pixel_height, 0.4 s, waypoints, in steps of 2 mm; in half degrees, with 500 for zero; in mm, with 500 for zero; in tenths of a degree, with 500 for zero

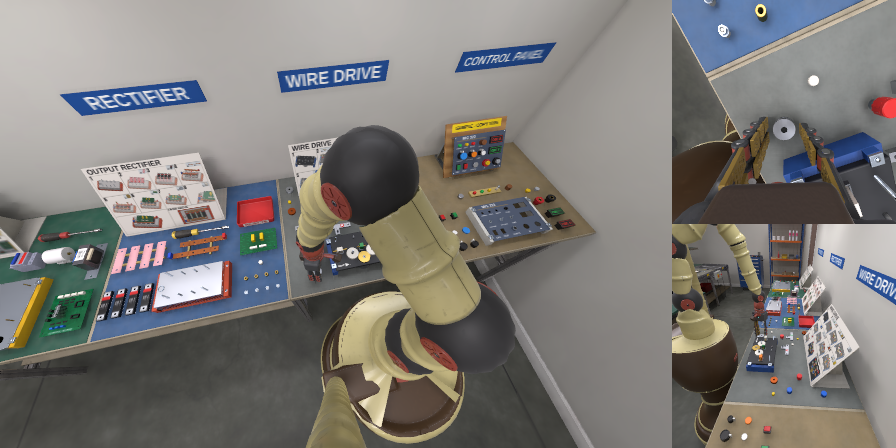R -72 853 293, 0 100 -1, 13 0 99, 50. Base. Camera 1729, 0 86 51, 100 0 0

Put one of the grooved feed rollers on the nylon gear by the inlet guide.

R316270436501500500500 B500500500
